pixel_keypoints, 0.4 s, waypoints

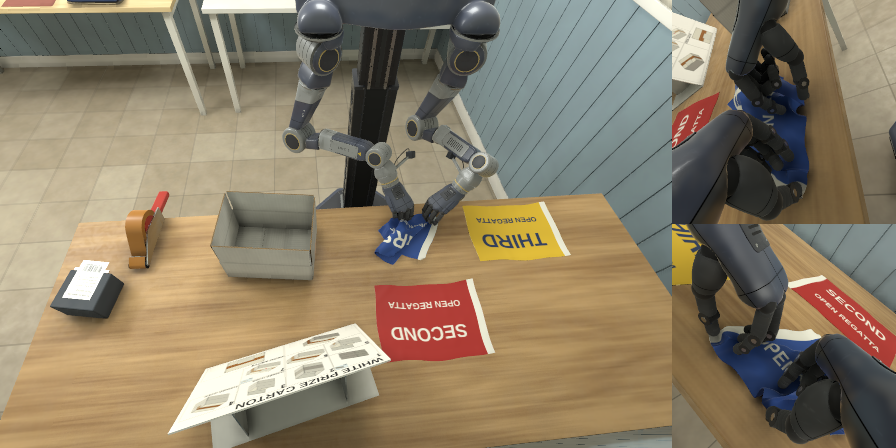R 236 -34 1124, 17 53 83, 46 70 -54, 11, tips 15 28 125, 15 66 126, 7 43 72, -10 40 64, -22 39 56. L 334 -36 1130, -3 54 84, 88 -38 28, 22, tips 15 -28 124, 21 -67 126, 4 -64 125, -12 -64 122, -28 -68 110. Base. Camera 1745, 3 -54 -84

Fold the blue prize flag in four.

R566451492563476495570489490t500497500i500502500m500501503r500500503l500500503 L605449493601477495588486493t500503500i500499499m500497501r500496500l500498500 B500500500
